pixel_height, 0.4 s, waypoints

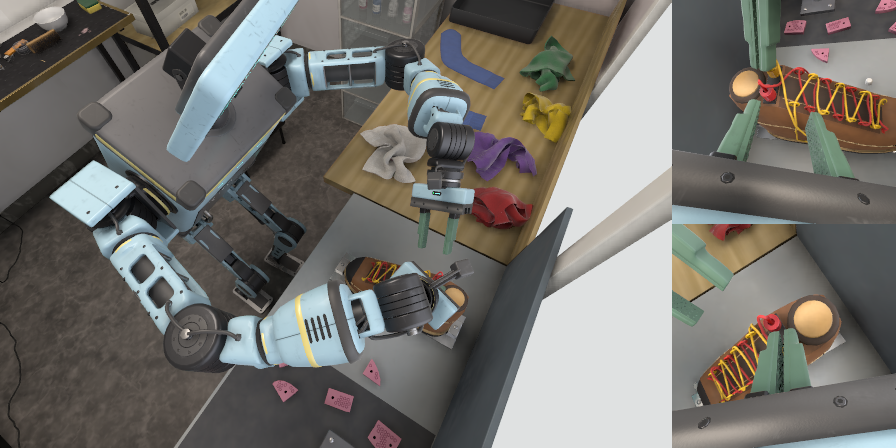R 171 656 222, 46 81 37, 63 0 -78, 3. L 177 646 310, -12 63 -77, -76 44 48, 45. Base. Camera 876, -4 87 49, 100 4 0

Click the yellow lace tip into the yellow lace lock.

R434289206500500500497 L434244229500500500500
